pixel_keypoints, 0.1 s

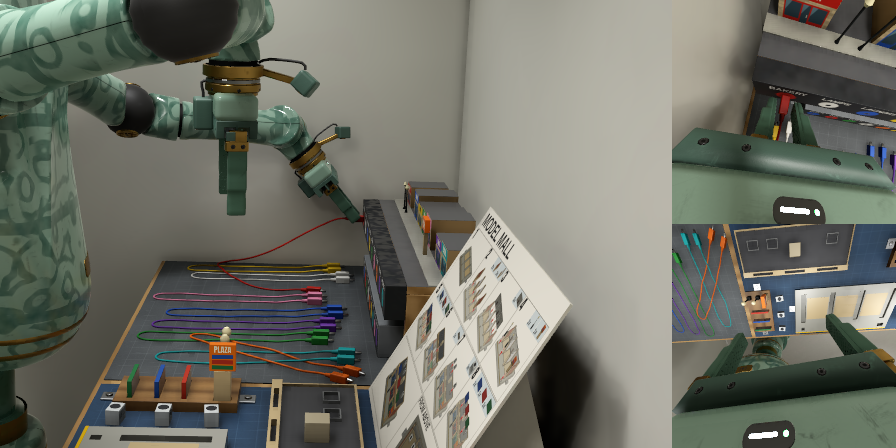R -123 -35 1194, -4 97 23, 18 23 -96, 110. L 31 -19 1941, 62 76 20, 3 24 -97, 22. Base. Camera 539, 3 -97 -23

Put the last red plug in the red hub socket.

R397301500 L476411500 B500500500
